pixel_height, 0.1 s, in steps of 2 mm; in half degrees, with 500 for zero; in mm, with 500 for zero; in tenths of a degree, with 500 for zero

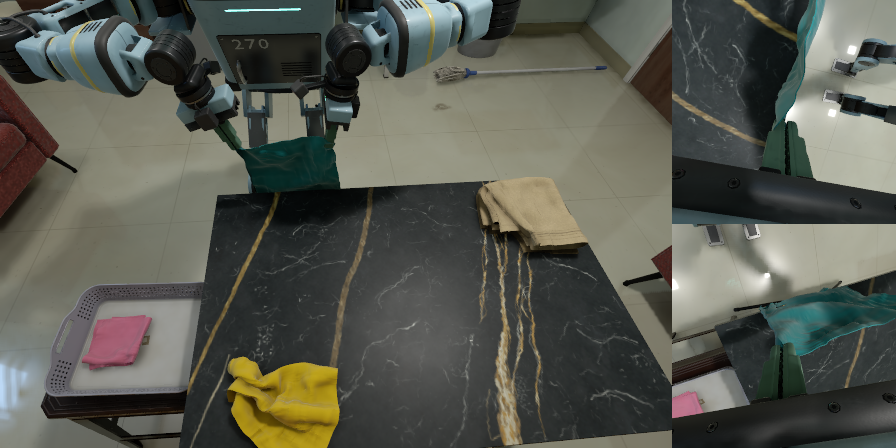R -221 534 604, 32 95 1, 94 -32 7, 2. L -10 538 617, -17 98 -3, -8 2 100, 2. Base. Camera 1471, 1 81 58, 100 -1 0

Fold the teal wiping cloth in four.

R233147467502500500499 L328145465502500500498
